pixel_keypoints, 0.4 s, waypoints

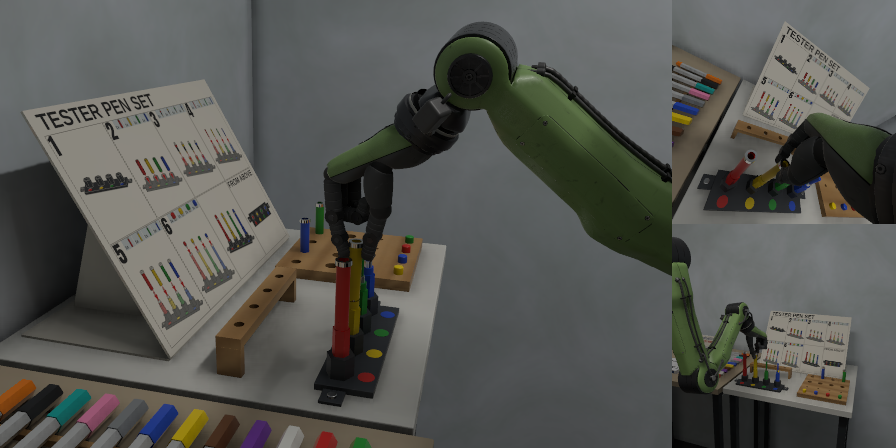R 22 24 647, -4 94 32, -83 -21 51, 0, tips 10 36 126, 21 57 127, 7 44 72, -10 41 64. Camera 1208, 3 -95 -31

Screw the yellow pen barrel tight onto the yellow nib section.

R526365501527534500512528500t508508497i496492497m500500500r500500499
